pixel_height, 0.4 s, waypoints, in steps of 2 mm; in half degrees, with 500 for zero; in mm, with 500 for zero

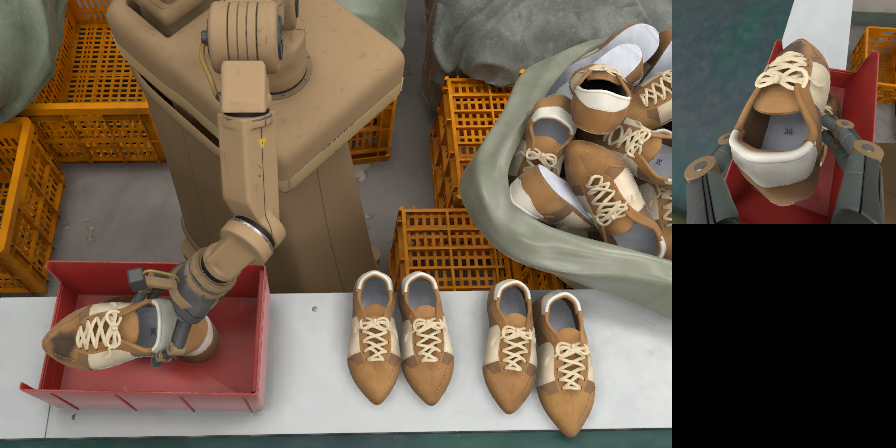R -235 880 280, -64 73 -24, -28 7 96, 75, tips 0 -46 122, 10 43 123, -10 44 123. Camera 1879, 0 90 44, 100 0 0

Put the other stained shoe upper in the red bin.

R153328494505498497485t500524498i500478498m500477498
